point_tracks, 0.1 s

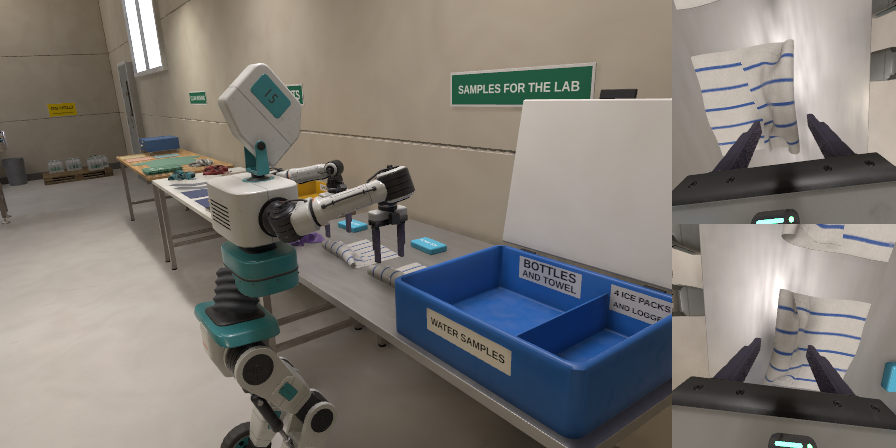R 182 109 1654, 7 96 28, 87 -19 46, 85. L 10 31 1961, 7 96 28, -87 20 -46, 85. Base. Camera 687, -7 -96 -28
0: (387.2, 221.1, 1.621)
1: (375.9, 258.5, 1.630)
2: (400.9, 251.6, 1.678)
10: (335.5, 201.9, 1.928)
11: (326.1, 233.4, 1.937)
12: (348.6, 228.2, 1.986)
base: (0.000, 0.000, 0.000)

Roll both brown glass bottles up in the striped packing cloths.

0: (387.8, 227.8, 1.628)
1: (376.4, 265.0, 1.637)
2: (401.3, 257.9, 1.686)
10: (335.8, 207.8, 1.935)
11: (326.5, 239.2, 1.944)
12: (348.9, 233.8, 1.992)
